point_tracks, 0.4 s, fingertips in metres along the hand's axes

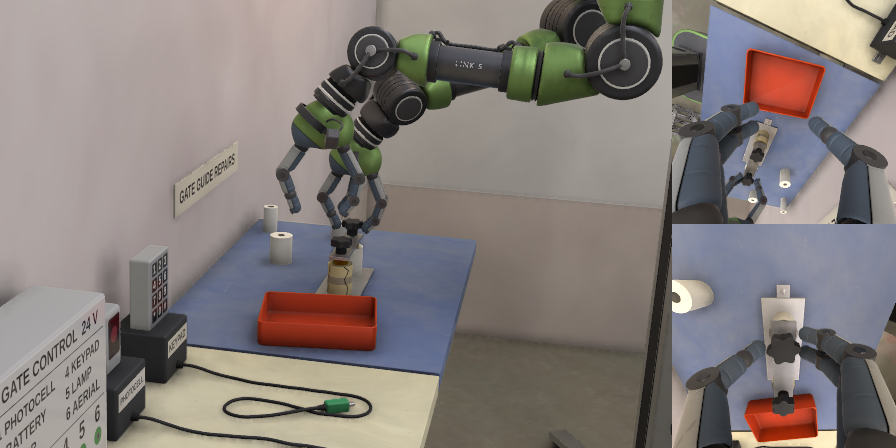R 30 -3 1954, -3 96 28, 99 6 -9, 36, tips 0 -29 145, 12 24 147, -12 24 146. L -24 -30 1659, -4 96 27, -99 -2 -10, 55, tips 0 36 145, 12 -35 147, -12 -35 147. Base. Camera 633, 4 -96 -27
0: (354.8, 153.8, 1.920)
1: (336.2, 220.1, 1.956)
2: (368.3, 222.0, 1.951)
3 thumb: (0.000, -0.029, 0.145)
4 index: (0.012, 0.024, 0.147)
5 middle: (-0.012, 0.024, 0.146)
10: (322.2, 122.9, 1.626)
11: (293.8, 202.3, 1.655)
12: (344.0, 203.2, 1.663)
13 thumb: (0.000, 0.036, 0.145)
14 index: (0.012, -0.035, 0.147)
15 middle: (-0.012, -0.035, 0.147)
base: (0.000, 0.000, 0.000)

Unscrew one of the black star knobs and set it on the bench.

0: (354.5, 153.1, 1.920)
1: (341.7, 215.6, 1.980)
2: (361.5, 225.3, 1.926)
3 thumb: (0.000, -0.032, 0.146)
4 index: (0.012, 0.031, 0.147)
5 middle: (-0.012, 0.030, 0.147)
10: (322.2, 122.8, 1.626)
11: (293.6, 202.2, 1.655)
12: (344.2, 203.1, 1.662)
13 thumb: (0.000, 0.037, 0.145)
14 index: (0.012, -0.036, 0.147)
15 middle: (-0.012, -0.036, 0.147)
